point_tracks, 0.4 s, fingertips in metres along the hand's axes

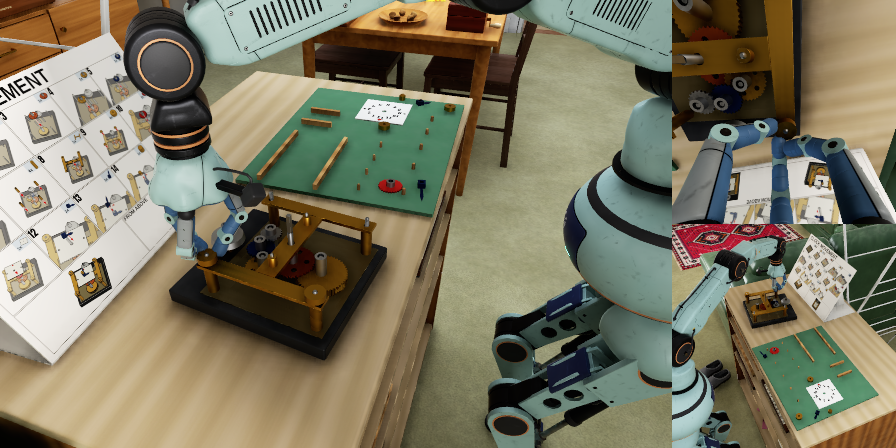R -166 36 628, 0 80 60, -85 31 -42, 15, tips 0 -16 145, -9 13 134, -14 1 143. Base. Camera 500, -1 -79 -61
0: (187.9, 169.4, 0.557)
1: (217.7, 246.5, 0.635)
2: (191.5, 255.6, 0.621)
3 thumb: (0.000, -0.016, 0.145)
4 index: (-0.009, 0.013, 0.134)
5 middle: (-0.014, 0.001, 0.143)
base: (0.000, 0.000, 0.000)

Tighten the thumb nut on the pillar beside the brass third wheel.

0: (188.3, 170.0, 0.554)
1: (221.5, 246.4, 0.635)
2: (188.2, 257.8, 0.617)
3 thumb: (0.000, -0.021, 0.145)
4 index: (0.019, 0.007, 0.145)
5 middle: (-0.018, 0.010, 0.146)
